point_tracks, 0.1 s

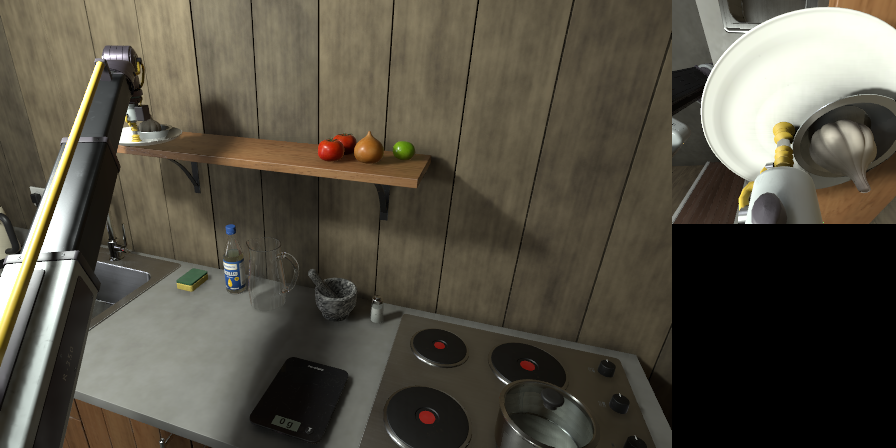R -518 -217 1067, -2 90 44, 9 -44 89, 0. Camera 761, 2 -92 -40
0: (126.3, 91.6, 1.014)
1: (133.7, 140.5, 1.059)
2: (137.7, 138.5, 1.076)

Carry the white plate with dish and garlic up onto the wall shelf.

0: (139.2, 89.5, 1.055)
1: (146.2, 136.8, 1.098)
2: (149.9, 135.0, 1.116)
